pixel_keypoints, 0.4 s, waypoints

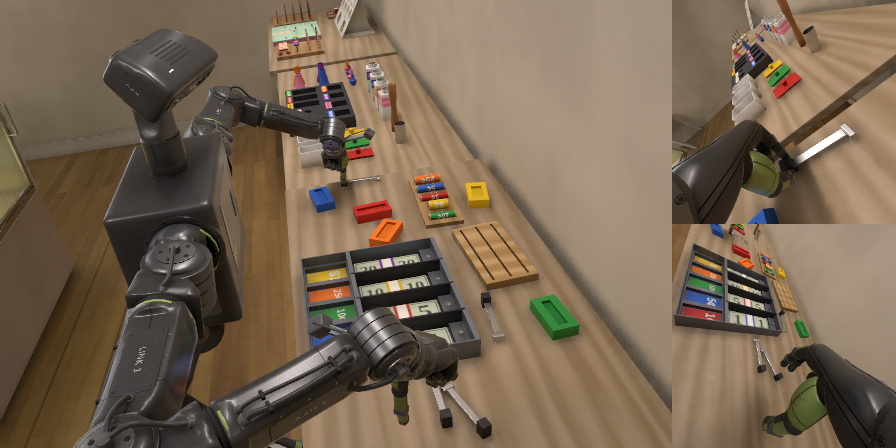R 118 243 838, 13 84 53, 53 -51 68, 77, tips 15 1 124, 24 92 126, 6 93 125, -10 41 66, -22 39 59. L 22 -139 1762, 12 84 53, 7 52 -85, 4, tips 15 -32 124, 16 -60 126, 7 -44 69, -10 -40 60, -21 -39 55. Base. Camera 847, -12 -84 -53

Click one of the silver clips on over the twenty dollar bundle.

R575657500564788498594714501t500500500i500500500m500500500r500500500l500500499 L500364492506420494505418490t502481493i503518493m500500496r500499497l500499498 B500500500
